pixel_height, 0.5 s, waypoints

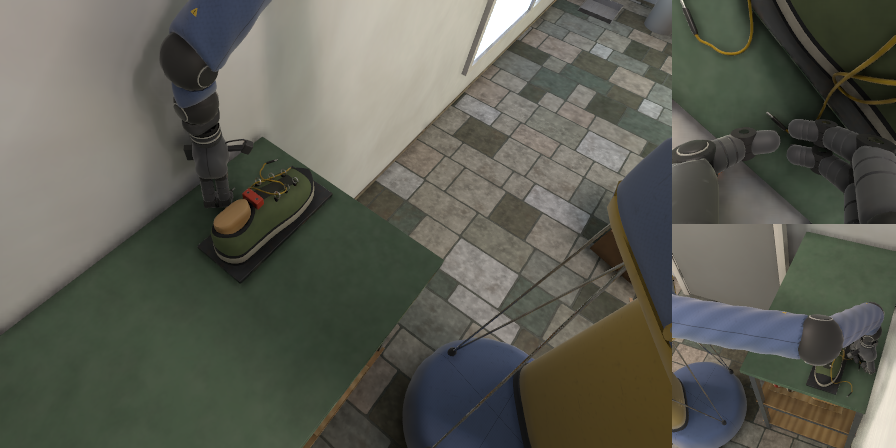R -220 778 576, 0 100 -1, 11 -1 -99, 7, tips 0 -16 158, 15 14 160, -15 14 160. Base. Camera 792, 4 84 54, 100 -5 0

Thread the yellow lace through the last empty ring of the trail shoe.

R223196000500500500499t500501500i500500500m500500500 B500500499
